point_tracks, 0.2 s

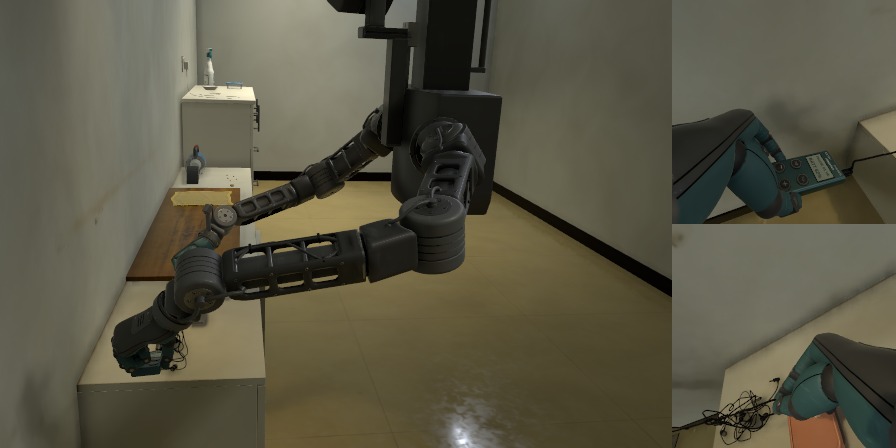R -393 140 1612, 16 61 -78, -91 39 12, 0, tips 15 41 125, 17 50 125, 6 45 63, -10 43 56. L -308 228 1010, -4 76 65, 99 -7 14, 25, tips 15 -20 124, 14 -75 125, 6 -45 63, -10 -43 55. Base. Camera 715, 4 -96 -28
0: (185.4, 247.4, 1.706)
1: (187.5, 275.4, 1.611)
2: (180.6, 278.3, 1.614)
3: (0.015, 0.041, 0.125)
4: (0.017, 0.050, 0.125)
5: (0.006, 0.045, 0.063)
6: (-0.010, 0.043, 0.056)
10: (133.5, 313.4, 0.932)
11: (160.2, 361.2, 1.013)
12: (132.0, 364.0, 1.006)
13: (0.015, -0.020, 0.124)
14: (0.014, -0.075, 0.125)
15: (0.006, -0.045, 0.063)
16: (-0.010, -0.043, 0.055)
base: (0.000, 0.000, 0.000)

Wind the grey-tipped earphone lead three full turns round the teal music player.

0: (185.5, 246.5, 1.711)
1: (187.6, 274.4, 1.617)
2: (180.6, 277.3, 1.619)
3: (0.018, 0.067, 0.114)
4: (0.022, 0.026, 0.113)
10: (132.1, 316.6, 0.921)
11: (154.5, 365.1, 1.000)
12: (135.5, 367.0, 0.996)
13: (0.017, -0.047, 0.117)
14: (0.018, -0.048, 0.118)
16: (-0.010, -0.042, 0.056)
